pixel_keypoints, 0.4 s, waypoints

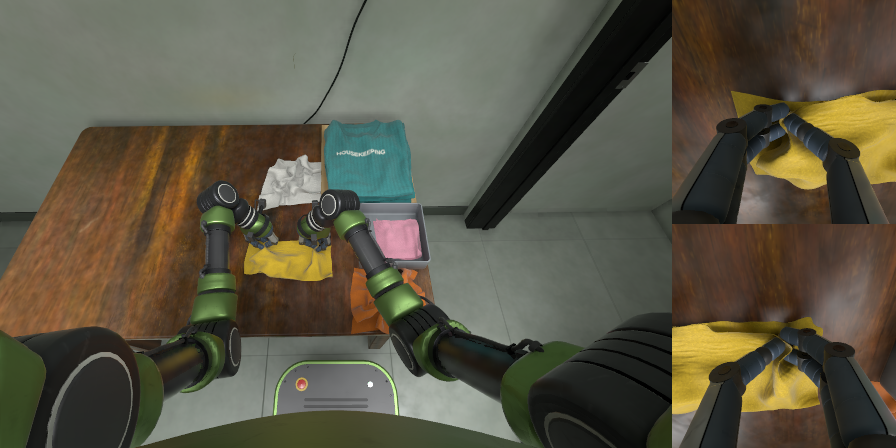R -58 64 930, 2 47 88, 100 -7 2, 0, tips 0 -7 145, 12 5 147, -12 3 147. L -218 59 933, -1 46 89, 98 20 -10, 0, tips 0 9 146, 12 -4 147, -12 -4 147. Base. Head 0 60. Camera 859, 0 -50 -87

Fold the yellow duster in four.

R478504504478531503484530503t500512495i500491496m500491496 L419500505431529503425527504t500487494i500509496m500509496 B500500500 E501500
